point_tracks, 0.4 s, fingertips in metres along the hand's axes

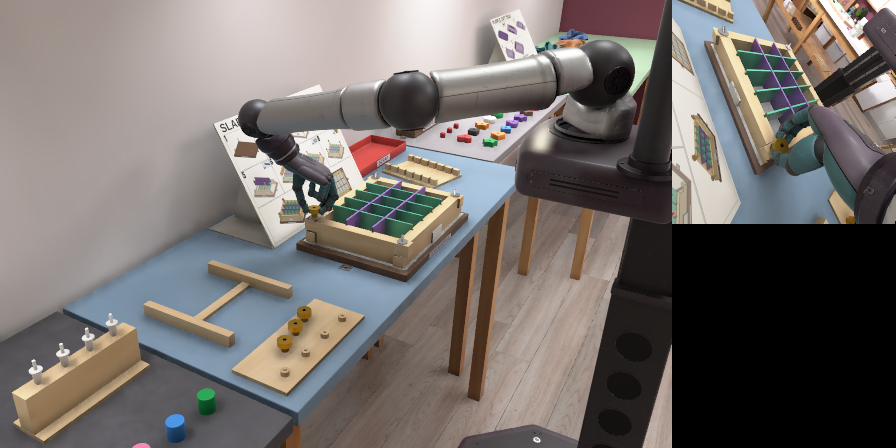R -49 -36 1396, -2 89 45, 99 -4 11, 18, tips 15 31 124, 24 64 125, 6 64 125, -10 43 56, -22 42 51. Base. Camera 1524, 1 -90 -44
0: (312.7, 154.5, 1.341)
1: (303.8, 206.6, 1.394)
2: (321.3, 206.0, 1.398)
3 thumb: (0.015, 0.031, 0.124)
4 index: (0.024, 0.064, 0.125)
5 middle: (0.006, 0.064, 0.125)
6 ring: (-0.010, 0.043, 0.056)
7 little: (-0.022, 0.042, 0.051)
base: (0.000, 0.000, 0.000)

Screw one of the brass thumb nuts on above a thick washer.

0: (312.7, 154.1, 1.343)
1: (308.2, 205.6, 1.399)
2: (318.4, 206.6, 1.394)
3 thumb: (0.018, 0.046, 0.119)
4 index: (0.022, 0.054, 0.122)
5 middle: (0.006, 0.057, 0.123)
6 ring: (-0.010, 0.043, 0.055)
7 little: (-0.021, 0.041, 0.051)
